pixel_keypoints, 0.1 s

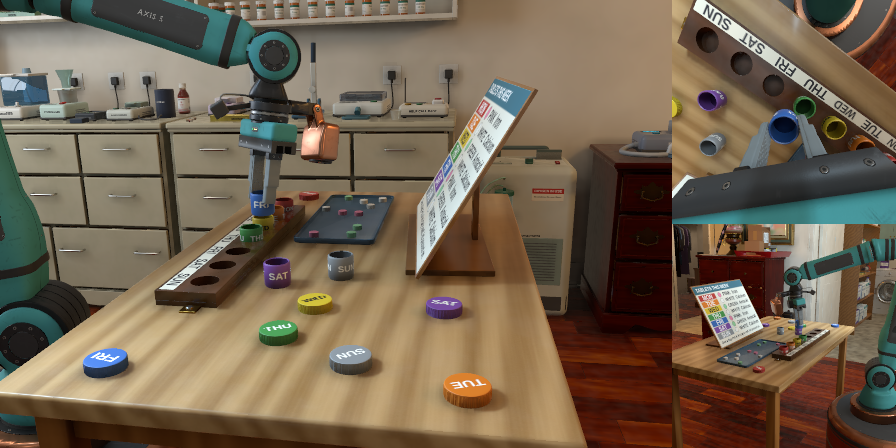R -124 -50 1048, -11 98 17, -59 -20 78, 37. Camera 1091, -3 -96 -26

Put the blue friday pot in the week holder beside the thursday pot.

R407373469404485483399481456
